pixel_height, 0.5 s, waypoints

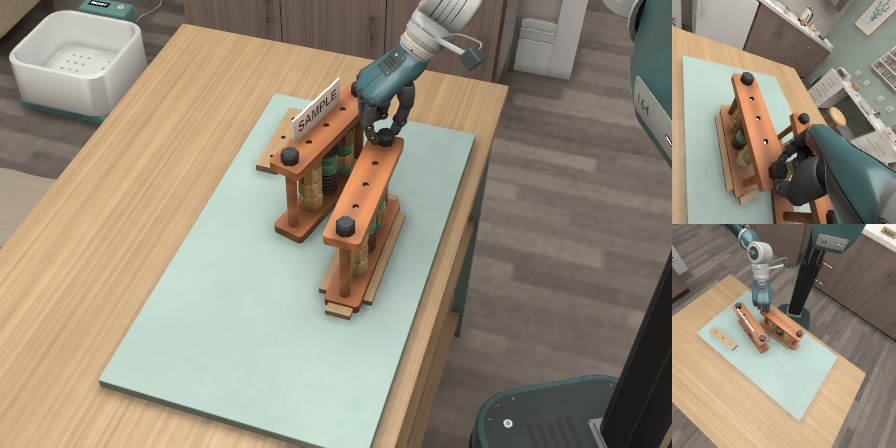R 74 872 1034, 0 100 0, -91 0 -41, 11, tips 11 28 125, 18 65 125, 6 45 70, -10 42 62, -21 40 56. Base. Camera 1064, 0 72 69, 100 0 0

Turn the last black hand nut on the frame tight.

R384132193500500500507t504495500i497505500m500500499r500500499l500500500 B500500500
